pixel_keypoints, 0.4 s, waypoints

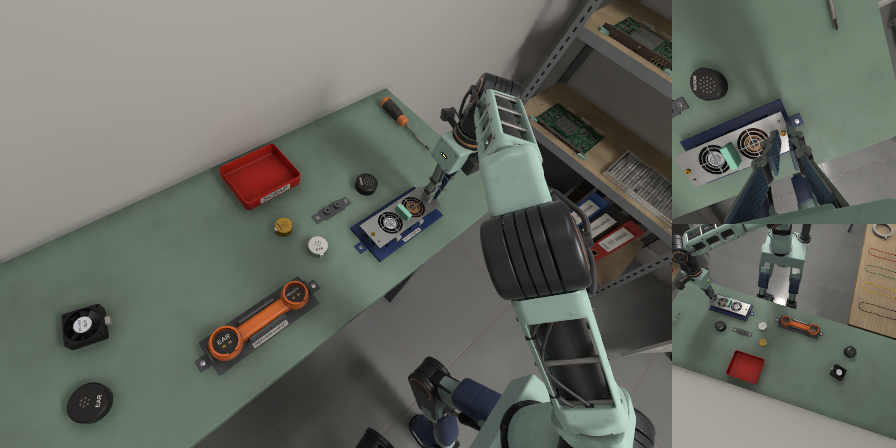R 227 -74 877, -16 51 84, 84 -37 39, 14. Base. Camera 722, 15 -52 -84

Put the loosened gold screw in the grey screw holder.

R616403499590452505598453494
